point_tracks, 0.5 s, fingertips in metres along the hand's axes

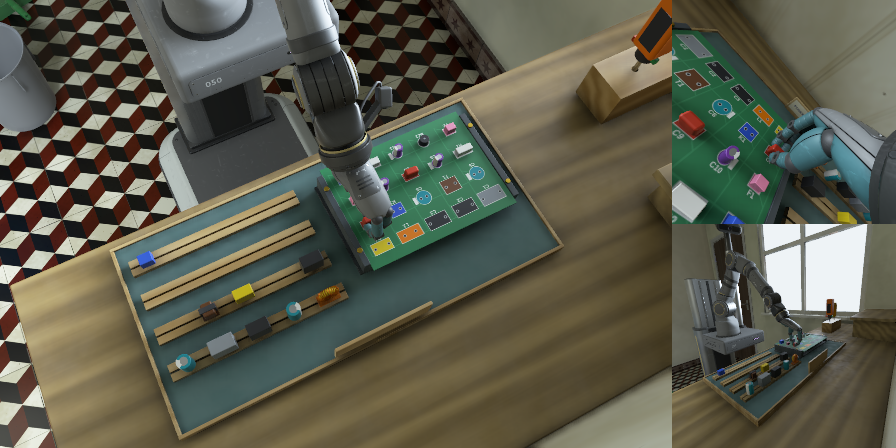R 47 -8 802, 0 38 93, 45 83 -34, 6, tips 13 30 104, 20 48 106, 5 48 105. Base. Camera 796, 1 -38 -92
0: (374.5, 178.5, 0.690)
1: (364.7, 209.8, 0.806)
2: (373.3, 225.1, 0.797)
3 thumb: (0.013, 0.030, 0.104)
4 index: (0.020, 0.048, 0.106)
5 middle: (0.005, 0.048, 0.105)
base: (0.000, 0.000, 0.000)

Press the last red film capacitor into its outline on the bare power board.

0: (373.2, 182.7, 0.703)
1: (364.6, 214.5, 0.817)
2: (371.3, 226.3, 0.811)
3 thumb: (0.017, 0.058, 0.090)
4 index: (0.017, 0.035, 0.099)
5 middle: (0.004, 0.036, 0.099)
